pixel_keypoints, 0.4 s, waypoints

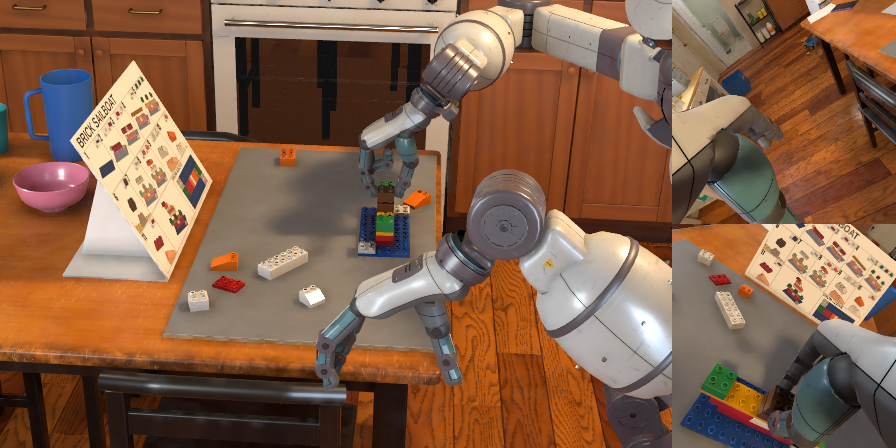R 93 -68 2045, 0 89 45, -100 -4 9, 14, tips 22 33 153, 24 79 155, 9 55 79. L 67 173 1294, -1 89 45, 100 4 -5, 119, tips 21 13 152, 30 -130 154, 6 -130 154. Base. Camera 969, 1 -89 -45

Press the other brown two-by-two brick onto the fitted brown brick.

R549365502553453503542453502t505525493i503477492m500500500 L558585500 B500500500
